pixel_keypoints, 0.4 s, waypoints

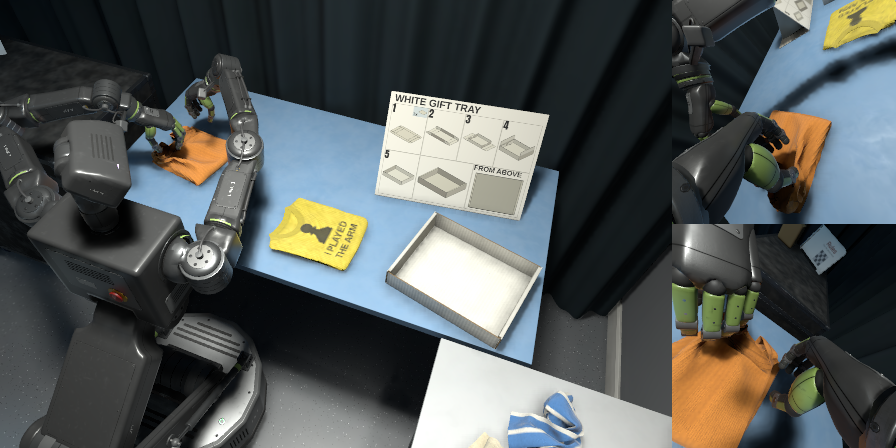R -412 -333 1534, -4 62 78, -92 -33 22, 36, tips 15 21 124, 21 72 125, 4 72 125, -12 73 122, -27 75 109. L -488 -226 1446, 0 62 78, -94 26 -21, 37, tips 15 -21 124, 21 -73 125, 4 -72 125, -13 -73 122, -27 -75 109. Base. Camera 1892, 1 -63 -78

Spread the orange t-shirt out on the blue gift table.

R382304491398356491379350490t500499500i500500500m500500500r500500500l500500500 L343345496341396496364392495t500500500i500499500m500500500r500501500l500500500
